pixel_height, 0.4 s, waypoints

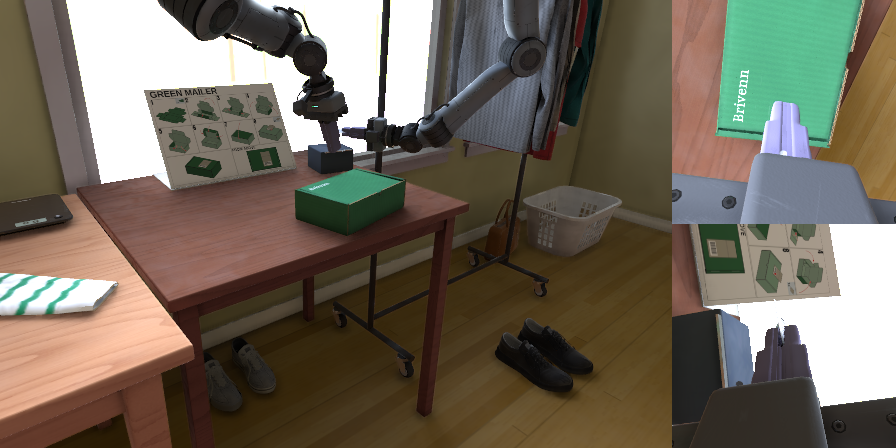R 37 284 1412, -92 0 39, 0 -100 0, 3. L -1 244 1051, 24 95 20, 77 -7 -63, 0. Base. Camera 429, 1 39 92, 100 -1 0

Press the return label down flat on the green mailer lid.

R356142141500479500501 L333145185 B500500500
